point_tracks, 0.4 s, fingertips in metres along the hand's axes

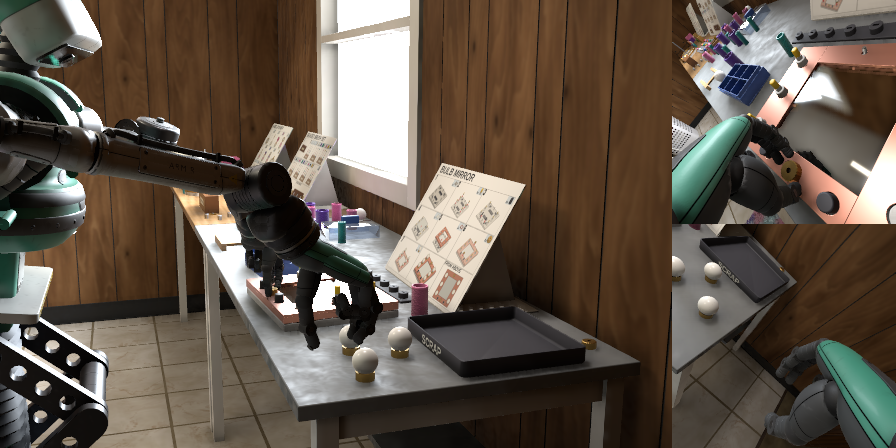R -1 139 918, 0 98 19, 89 -9 44, 43, tips 15 18 124, 24 76 126, 6 76 125, -10 40 66, -21 39 60. L -134 128 1504, 1 98 18, -13 18 -97, 29, tips 15 -25 125, 24 -69 125, 6 -69 125, -10 -40 66, -21 -39 60. Base. Camera 1222, -1 -98 -19
0: (333.6, 240.2, 0.895)
1: (311.0, 337.8, 0.904)
2: (356.3, 329.9, 0.932)
3 thumb: (0.015, 0.018, 0.124)
4 index: (0.024, 0.076, 0.126)
5 middle: (0.006, 0.076, 0.125)
6 ring: (-0.010, 0.040, 0.066)
7 little: (-0.021, 0.039, 0.060)
10: (268.1, 228.2, 1.482)
11: (267.1, 288.7, 1.480)
12: (272.3, 282.4, 1.528)
13 thumb: (0.015, -0.025, 0.125)
14 index: (0.024, -0.069, 0.125)
15 middle: (0.006, -0.069, 0.125)
16 ring: (-0.010, -0.040, 0.066)
17 little: (-0.021, -0.039, 0.060)
base: (0.000, 0.000, 0.000)

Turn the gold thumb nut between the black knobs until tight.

0: (333.8, 240.3, 0.895)
1: (311.2, 337.8, 0.904)
2: (356.3, 330.0, 0.932)
3 thumb: (0.015, 0.017, 0.125)
5 middle: (0.006, 0.076, 0.126)
6 ring: (-0.010, 0.040, 0.065)
10: (268.5, 228.8, 1.483)
11: (267.9, 288.6, 1.487)
12: (271.9, 283.7, 1.523)
13 thumb: (0.015, -0.028, 0.125)
14 index: (0.024, -0.060, 0.125)
15 middle: (0.006, -0.060, 0.126)
16 ring: (-0.010, -0.040, 0.065)
17 little: (-0.021, -0.039, 0.059)
